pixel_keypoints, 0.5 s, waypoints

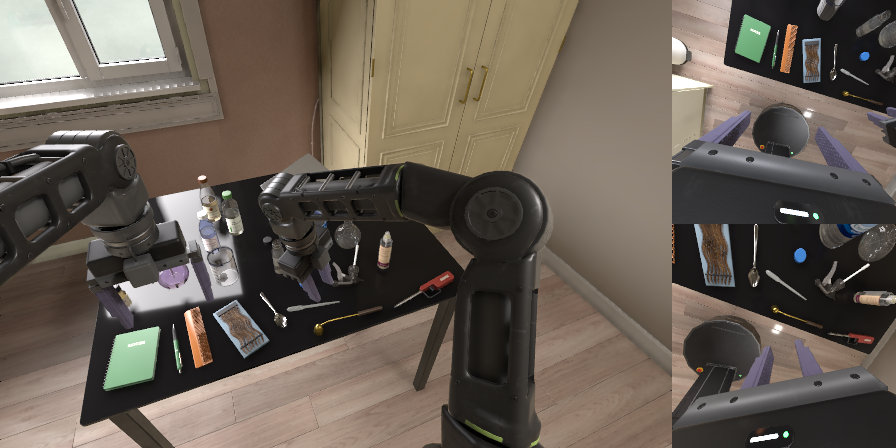R -33 139 757, 21 70 69, 54 -67 52, 38. L -267 129 548, 0 75 66, 91 -27 31, 110. Camera 834, 0 -75 -66

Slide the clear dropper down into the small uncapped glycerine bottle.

R435568679458616665459592659 L305541500
